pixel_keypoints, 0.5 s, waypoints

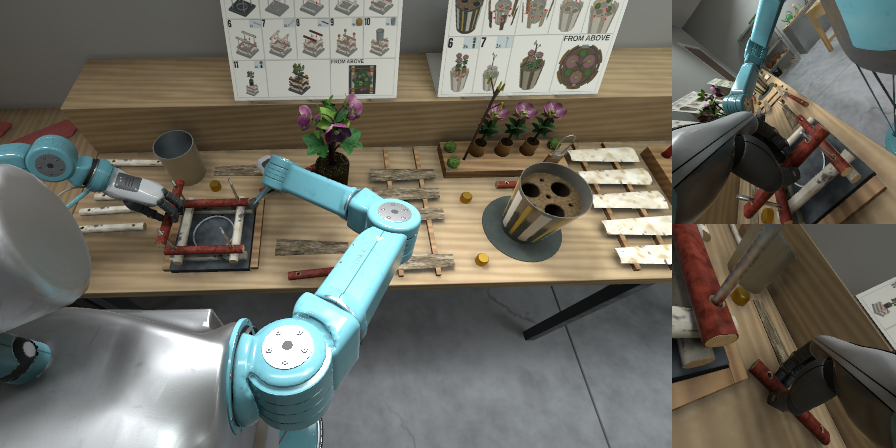R -167 -111 962, 8 36 93, -50 -79 35, 18, tips 15 30 125, 21 63 126, 4 63 125. L -371 -17 765, 10 47 88, -99 6 9, 16, tips 15 -31 124, 21 -62 125, 4 -62 125. Base. Camera 787, -1 -51 -86

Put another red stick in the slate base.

R427405502441443504438434498t501511497i499492497m500497498 L310462563332505554349503553t500503500i500497500m500497500 B500500500
